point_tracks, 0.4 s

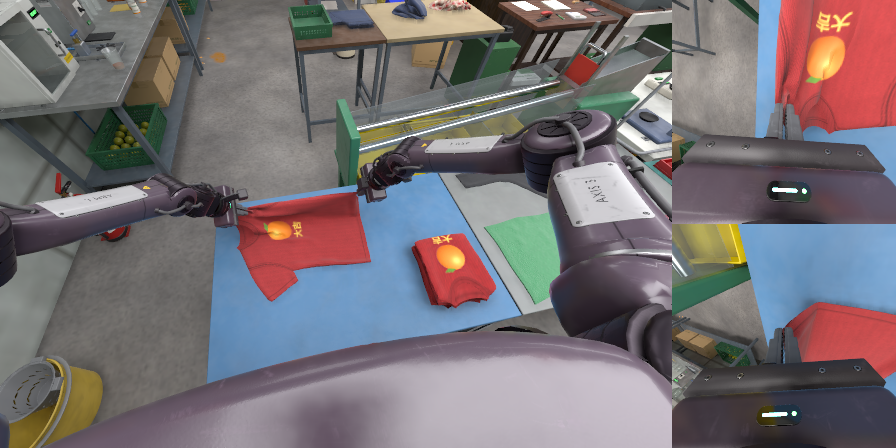R 84 -108 855, -29 16 94, 19 98 -11, 2. L -295 -40 810, 19 8 98, 18 98 -11, 3. Base. Camera 773, 0 -55 -83
0: (375.7, 179.3, 0.742)
1: (359.3, 187.6, 0.856)
2: (360.6, 194.0, 0.854)
10: (218.1, 204.7, 0.693)
11: (242.6, 213.9, 0.809)
12: (241.6, 206.7, 0.812)
base: (0.000, 0.000, 0.000)

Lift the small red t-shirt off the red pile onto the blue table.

0: (370.8, 183.9, 0.792)
1: (356.4, 189.9, 0.908)
2: (357.5, 195.5, 0.906)
10: (224.9, 207.9, 0.743)
11: (246.0, 214.4, 0.861)
12: (245.1, 208.6, 0.862)
